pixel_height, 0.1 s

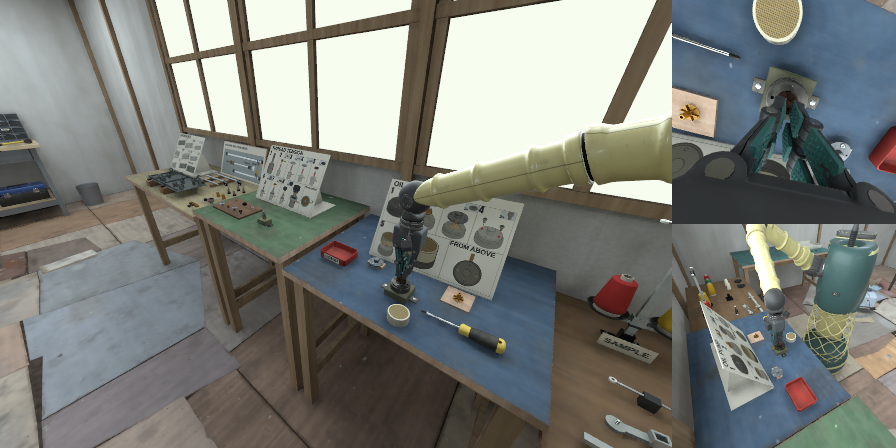R 206 469 613, 0 100 0, -79 0 62, 8. Base. Camera 551, 0 46 89, 100 0 0

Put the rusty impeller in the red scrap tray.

R400261100500500500492 B500500500
